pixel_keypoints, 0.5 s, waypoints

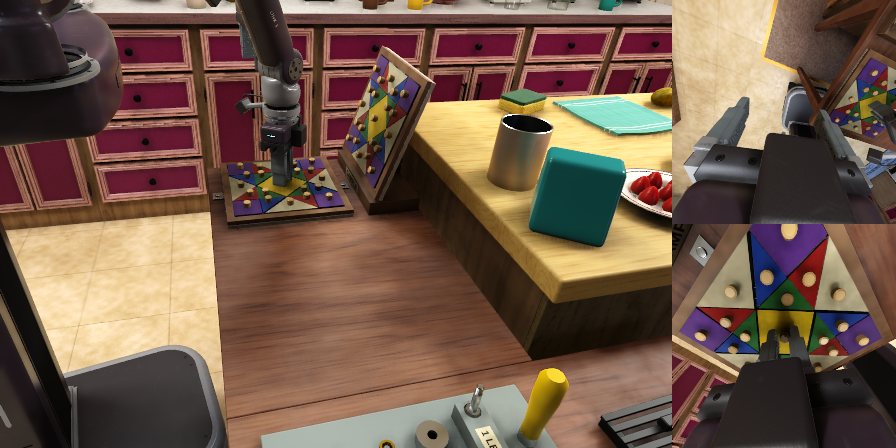R -109 -95 975, -5 84 55, -29 51 -81, 18. L -189 -383 1109, -4 83 56, 42 52 -75, 94. Base. Camera 502, 5 -83 -55

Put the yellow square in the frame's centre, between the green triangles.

R441317479447399481438410481 L415168500 B500500500
